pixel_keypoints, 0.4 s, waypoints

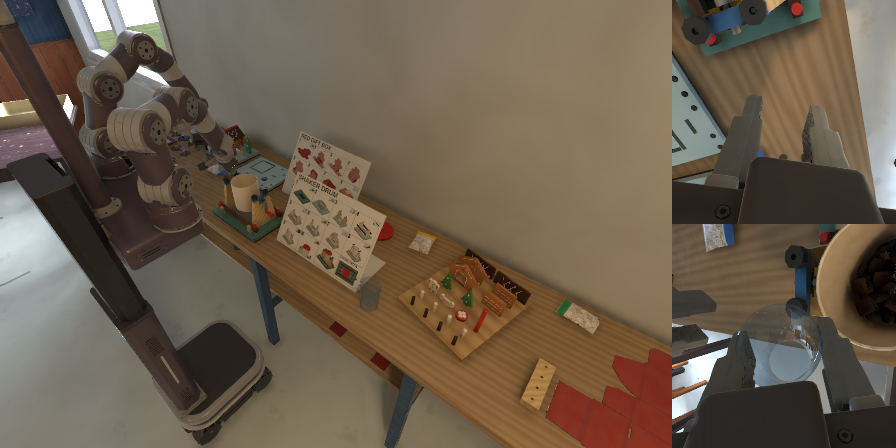R -439 -229 1373, -24 18 95, 72 69 5, 49. L -525 -280 1444, 0 76 65, -94 23 -27, 33. Base. Camera 993, 0 -76 -65

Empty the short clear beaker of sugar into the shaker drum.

R389398498386406498396421498 L369359498369401498382398498 B523430500
